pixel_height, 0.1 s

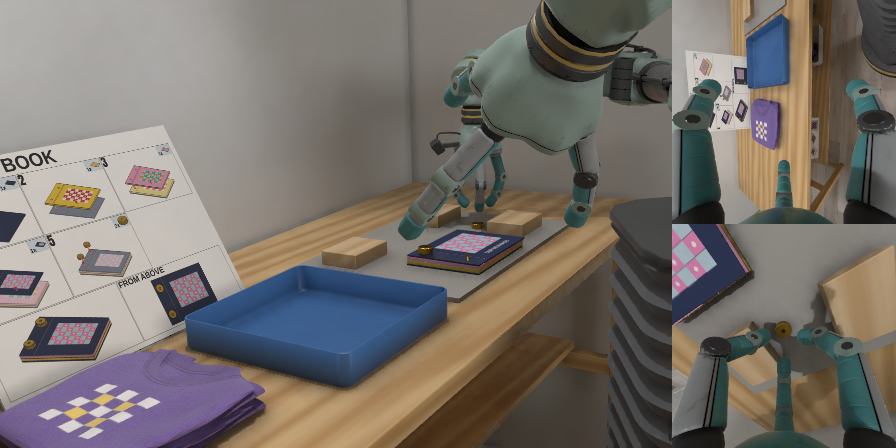R 252 350 1512, 0 100 0, 7 0 100, 36, tips 0 -26 146, 22 13 146, -23 13 146. L 112 128 648, -25 68 69, 91 41 -8, 142, tips 0 82 147, 71 -41 147, -71 -41 147. Base. Camera 411, -1 24 97, 100 5 0

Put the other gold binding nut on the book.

R476209044501500500501t500500500i500500500m500500500 L482174283500500500500 B500500500
